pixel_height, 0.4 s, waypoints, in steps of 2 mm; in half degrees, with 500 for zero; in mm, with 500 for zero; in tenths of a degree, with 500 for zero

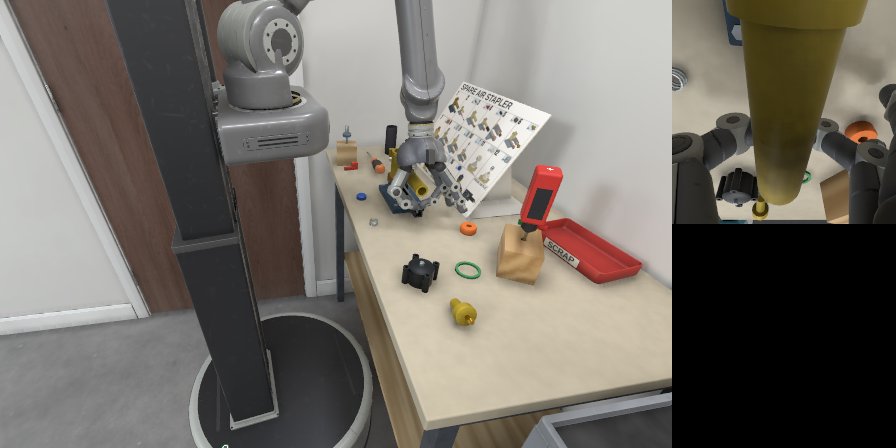R 205 424 728, 6 98 -21, 99 -3 17, 4, tips 0 -18 158, 30 95 176, 0 9 160, -30 98 175. Base. Camera 1295, -1 54 84, 100 1 0

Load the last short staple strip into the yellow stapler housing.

R419206435500500500503t500498500i500500500m500502500r500500500 B500500500
